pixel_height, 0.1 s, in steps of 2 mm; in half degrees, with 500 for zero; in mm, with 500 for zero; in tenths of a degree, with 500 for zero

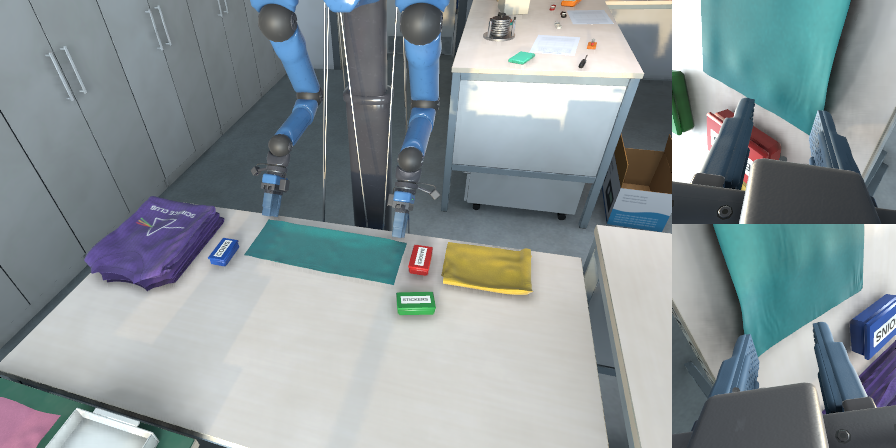R -288 866 1153, -21 77 -60, -26 -63 -73, 45. L 119 867 1010, -21 78 -59, 26 63 73, 45. Base. Camera 1713, -5 63 78, 100 8 0

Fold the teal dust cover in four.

R272208426503500499500 L399228425503500498500 B500500500
